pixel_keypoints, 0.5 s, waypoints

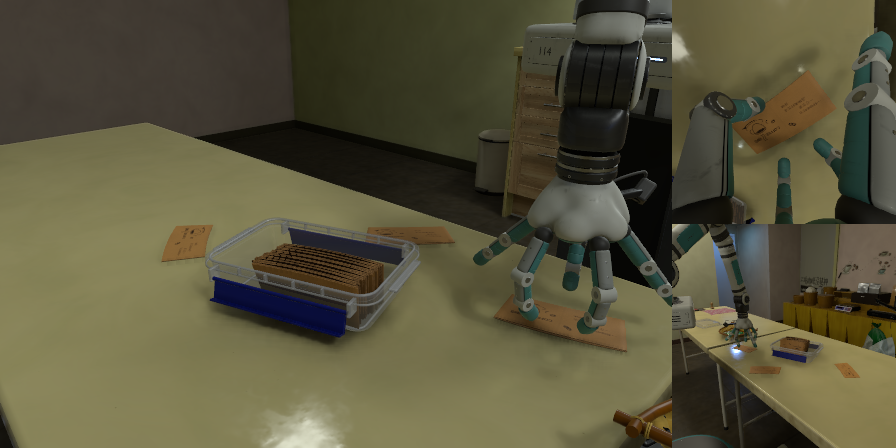R 268 87 613, 2 92 38, -51 34 -79, 81, tips 0 -48 147, 109 -35 132, 28 39 147, -29 40 147, -110 -36 132. Camera 357, -3 -92 -38

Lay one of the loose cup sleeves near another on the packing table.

R741476505732589507717651502t500500500i504499496m500500500r500500500l497499497
